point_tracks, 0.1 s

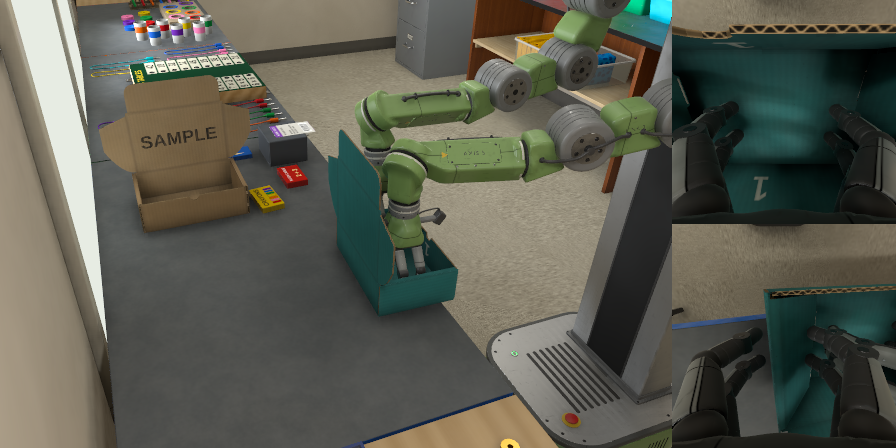R 98 4 1334, 5 92 40, 31 36 -88, 49, tips 19 -31 147, 18 34 147, -18 33 147, -18 -31 147. L 127 101 1233, -1 84 55, 29 53 -80, 101, tips 18 58 147, 18 -59 147, -18 -58 147, -18 58 146. Base. Camera 1534, 0 -84 -55
0: (377.9, 173.4, 1.286)
1: (373.6, 219.4, 1.364)
2: (385.2, 230.7, 1.304)
3: (0.019, -0.031, 0.147)
4: (0.018, 0.034, 0.147)
5: (-0.018, 0.033, 0.147)
6: (-0.018, -0.031, 0.147)
10: (401.4, 223.4, 1.168)
11: (408.5, 290.7, 1.185)
12: (386.4, 255.6, 1.282)
13: (0.018, 0.058, 0.147)
14: (0.018, -0.059, 0.147)
15: (-0.018, -0.058, 0.147)
16: (-0.018, 0.058, 0.146)
base: (0.000, 0.000, 0.000)

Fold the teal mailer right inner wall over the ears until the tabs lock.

0: (376.0, 176.4, 1.285)
1: (371.5, 221.2, 1.364)
2: (382.2, 232.9, 1.309)
3: (0.018, -0.027, 0.147)
4: (0.018, 0.032, 0.146)
5: (-0.018, 0.032, 0.147)
6: (-0.018, -0.027, 0.147)
10: (402.2, 230.2, 1.176)
11: (408.4, 294.5, 1.199)
12: (389.1, 263.8, 1.284)
13: (0.019, 0.058, 0.147)
14: (0.018, -0.051, 0.149)
15: (-0.018, -0.057, 0.147)
16: (-0.018, 0.047, 0.148)
